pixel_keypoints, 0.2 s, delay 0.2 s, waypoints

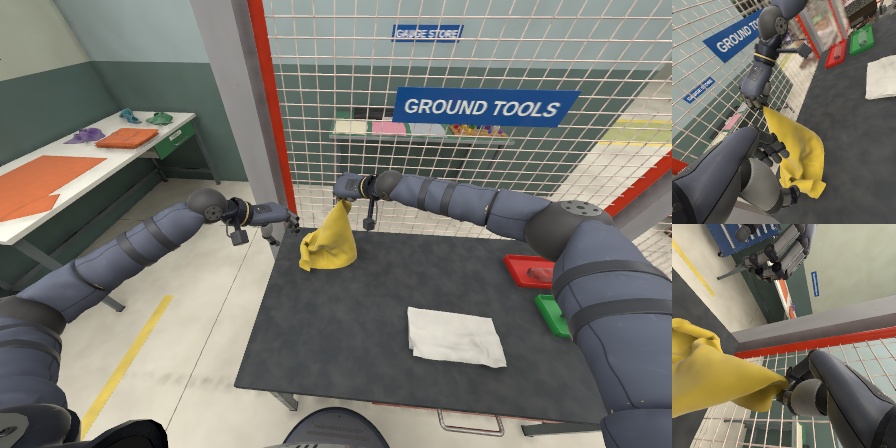R 30 -83 732, 2 13 99, -95 -31 6, 0, tips 14 47 123, 22 54 126, 3 45 124, -12 47 122, -28 49 109. L -142 36 629, 14 62 77, -79 54 -29, 40, tips 15 -19 125, 21 -74 126, 4 -74 125, -13 -75 121, -27 -77 109. Base. Head 5 45. Camera 1577, 0 -71 -71

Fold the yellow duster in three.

R516423381513451399507446399t506531482i496478490m502493496r500501500l500501500 L433475500441526502457510498t500500500i500500500m500501499r500501500l499500500 B500500500
